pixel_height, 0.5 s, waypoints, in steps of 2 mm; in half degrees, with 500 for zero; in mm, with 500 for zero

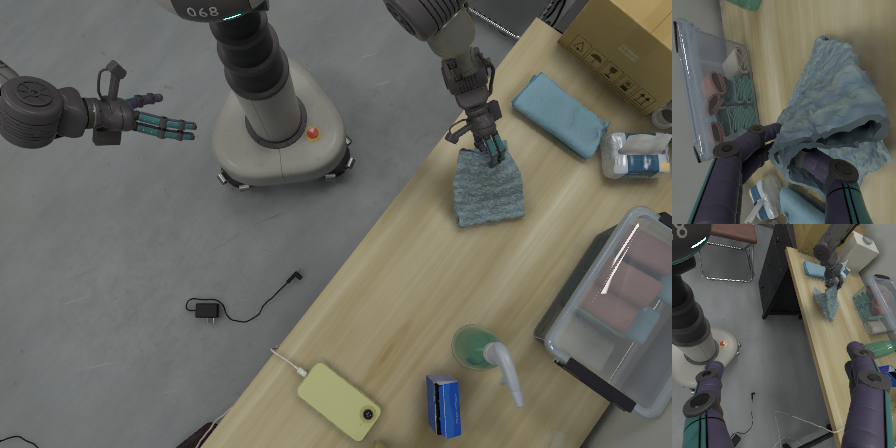R -240 670 258, 71 66 24, 62 -43 -65, 83, tips 0 -50 96, 8 49 97, -8 49 97. L 254 892 253, 39 63 -67, -35 78 52, 0, tips 0 5 94, 8 -6 96, -8 -6 96. Camera 1755, -2 99 16, 100 2 0

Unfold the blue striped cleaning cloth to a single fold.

R170113542 L499170475479468544500t500488493i500510495m500510495
